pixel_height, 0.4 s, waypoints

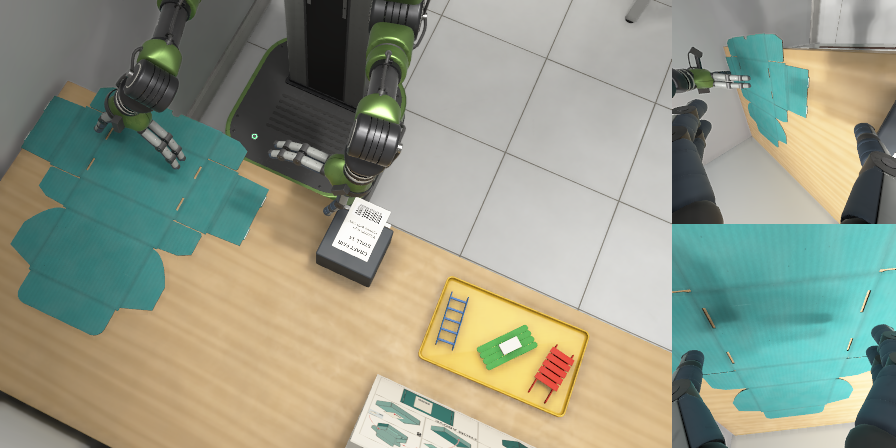R -377 1430 654, -3 98 -20, 91 -6 -41, 126, tips 0 -94 133, 12 93 135, -12 93 135. L -37 1329 538, -72 67 17, 56 71 -44, 126, tips 0 86 138, 12 -86 139, -12 -86 139. Base. Camera 1489, 2 95 32, 100 -2 0

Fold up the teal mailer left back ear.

R142168009508501501500t500514507i500489506m500489506 L281207170516504516500t500498501i500503502m500503502 B500500500
